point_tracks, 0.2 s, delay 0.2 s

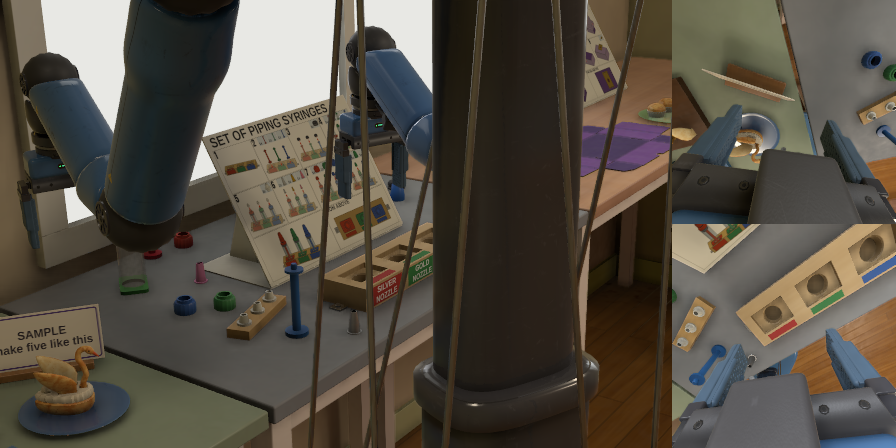R 60 -65 1732, 2 93 36, 87 -19 45, 94. L -384 10 1518, 3 93 38, 90 -19 40, 94. Base. Camera 1554, -3 -94 -33
0: (370.7, 112.8, 1.689)
1: (341.2, 189.6, 1.706)
2: (400.5, 177.6, 1.757)
10: (58.6, 151.0, 1.473)
11: (108.2, 222.4, 1.541)
12: (29.5, 237.6, 1.496)
base: (0.000, 0.000, 0.000)

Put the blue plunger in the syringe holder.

0: (341.7, 134.8, 1.622)
1: (320.5, 210.8, 1.652)
2: (358.1, 202.2, 1.689)
10: (66.0, 148.6, 1.446)
11: (122.2, 209.5, 1.530)
12: (43.1, 218.1, 1.522)
